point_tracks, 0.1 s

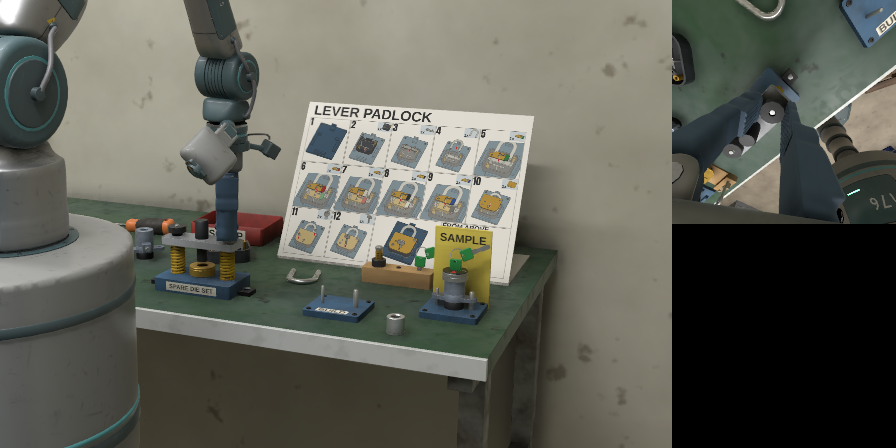R -172 14 1624, -3 97 25, 11 25 -96, 28. Base. Camera 518, 1 -97 -25
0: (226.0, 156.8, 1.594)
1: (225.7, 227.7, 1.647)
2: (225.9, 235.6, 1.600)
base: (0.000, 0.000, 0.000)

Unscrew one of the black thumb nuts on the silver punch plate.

0: (229.6, 156.2, 1.595)
1: (222.8, 227.0, 1.649)
2: (238.4, 235.2, 1.600)
